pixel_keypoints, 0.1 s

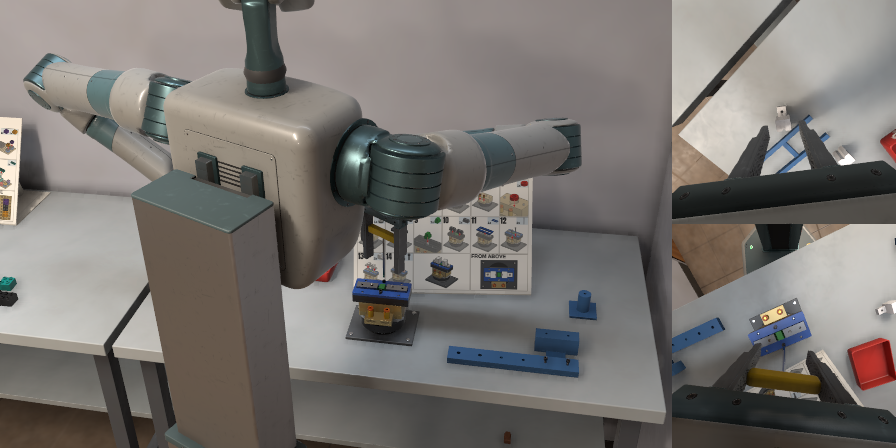R 104 78 1788, 4 85 53, -71 -34 61, 79. L -328 129 1941, 5 85 52, 74 -38 56, 52. Base. Camera 2019, -4 -85 -52

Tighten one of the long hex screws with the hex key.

R546480500566551515526550485 L355516500 B500500500
